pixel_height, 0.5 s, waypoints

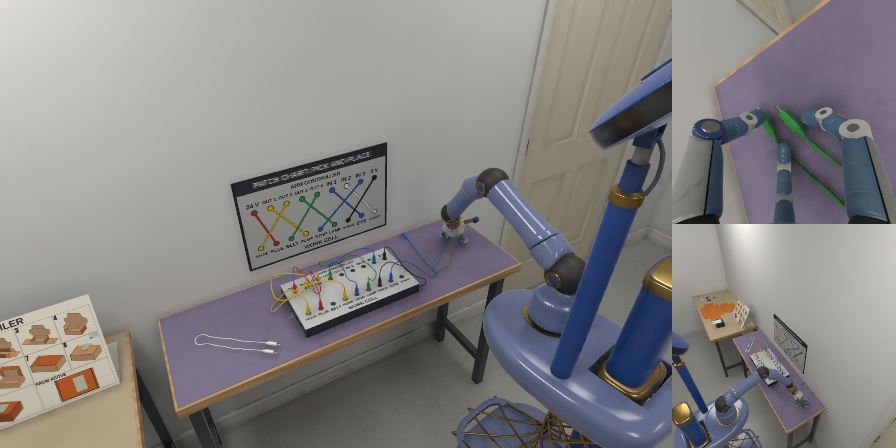R 454 1133 1516, 28 80 52, -37 59 -71, 46, tips 0 -32 147, 27 16 147, -26 15 147. Base. Camera 1157, -3 57 82, 100 6 0

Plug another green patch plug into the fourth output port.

R456233029500500500491t500508500i493496500m504498500 B500500500
